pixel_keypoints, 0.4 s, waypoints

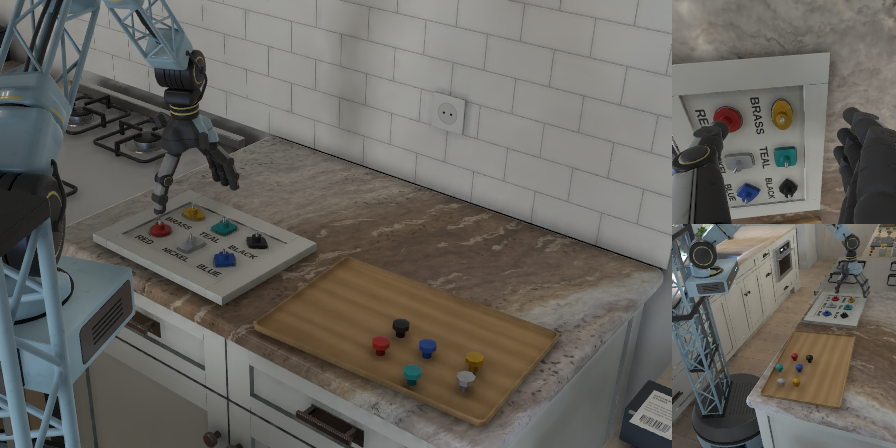R -307 -73 2064, 2 87 50, 72 -36 59, 150, tips 0 -88 176, 30 86 178, 0 85 178, -30 86 178. Camera 1913, 2 -88 -47

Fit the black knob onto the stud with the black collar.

R366383485348479486394440485t500513500i500483500m500482500r500482500
